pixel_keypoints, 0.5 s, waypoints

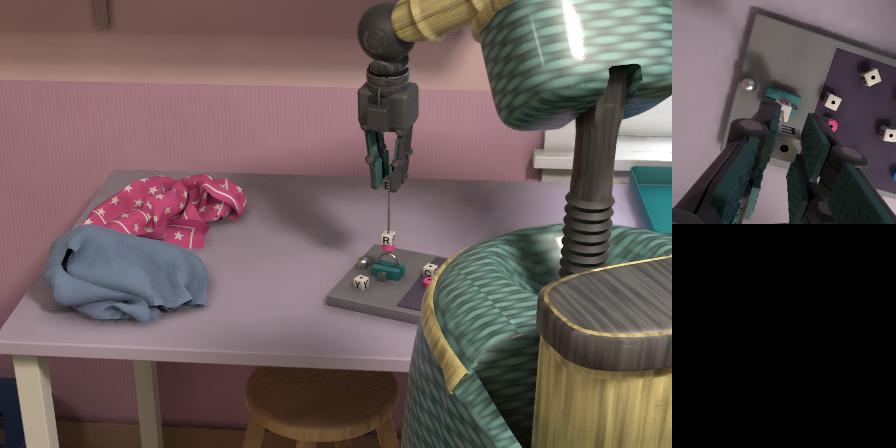R 83 -78 1741, 4 87 49, 92 17 -36, 17. Camera 870, -1 -90 -43

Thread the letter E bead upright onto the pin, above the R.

R550379517543479515560483517
